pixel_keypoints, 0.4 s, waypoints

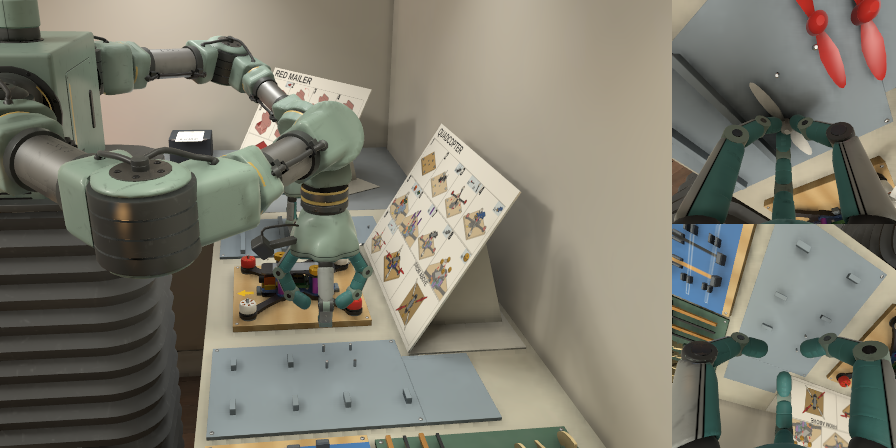R -16 118 912, -1 93 37, -6 -37 93, 40, tips 0 -28 133, 24 14 133, -24 14 133. L -73 19 1462, -1 93 37, 100 -1 5, 9, tips 0 16 147, 9 -6 146, -9 -6 147. Base. Camera 572, 2 -93 -37

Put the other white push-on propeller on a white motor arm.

R487506500t500500500i500500500m500500500 L460411466465495466455495467t500491496i491506494m511508494 B500500500
